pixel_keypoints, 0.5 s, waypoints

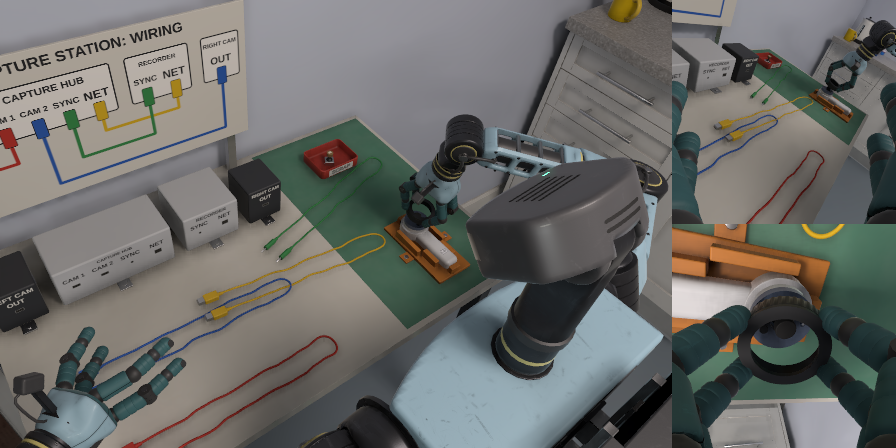R 179 -31 1162, -21 52 83, -73 -65 23, 39, tips 20 -27 130, 19 28 131, -19 28 131, -19 -28 131. L -263 162 713, 36 -61 71, 90 2 -44, 112, tips 19 66 131, 19 -66 131, -19 -66 131, -19 66 131. Base. Camera 897, 8 -68 -73

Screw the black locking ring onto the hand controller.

R603435512591496513575475510t498526490i501457477m501457477r501542478 L228811500333697500258679500 B500500500
